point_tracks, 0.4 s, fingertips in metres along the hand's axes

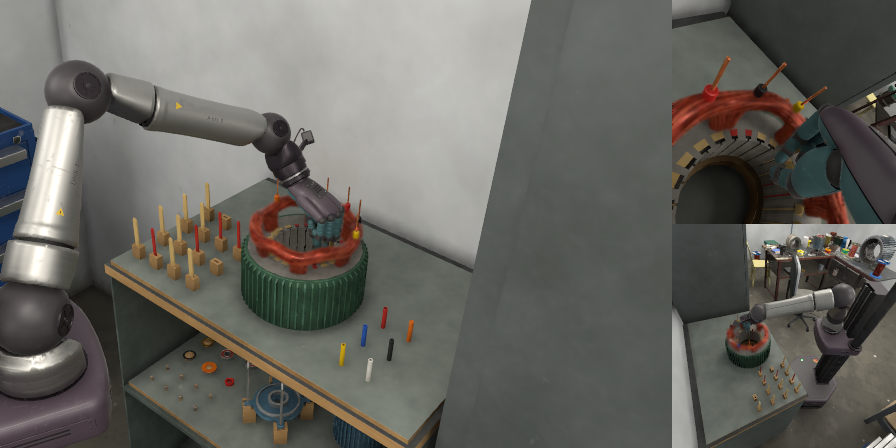R -27 35 1417, -7 86 51, 90 27 -34, 0, tips 15 37 125, 16 56 125, 6 43 73, -10 40 66, -21 39 59. Base. Camera 951, 7 -84 -54
0: (324.9, 186.6, 1.356)
1: (316.5, 239.5, 1.420)
2: (325.6, 242.4, 1.413)
3 thumb: (0.015, 0.037, 0.125)
4 index: (0.016, 0.056, 0.125)
5 middle: (0.006, 0.043, 0.073)
6 ring: (-0.010, 0.040, 0.066)
7 little: (-0.021, 0.039, 0.059)
base: (0.000, 0.000, 0.000)

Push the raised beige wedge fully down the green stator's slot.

0: (322.9, 209.9, 1.381)
1: (313.5, 260.3, 1.446)
2: (322.5, 263.5, 1.440)
5 middle: (0.006, 0.043, 0.077)
6 ring: (-0.010, 0.041, 0.066)
7 little: (-0.021, 0.039, 0.060)
